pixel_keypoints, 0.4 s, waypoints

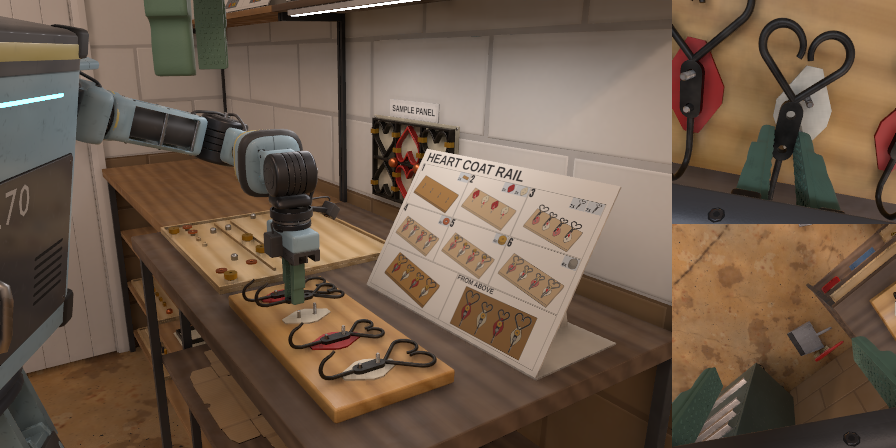R -87 -107 361, 2 96 29, -4 -29 96, 110. L -71 119 982, 1 96 29, 48 25 -84, 18. Base. Camera 457, -2 -96 -29

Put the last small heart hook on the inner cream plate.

R343066502336245501378244501 L463506492469611496461603489 B500500500
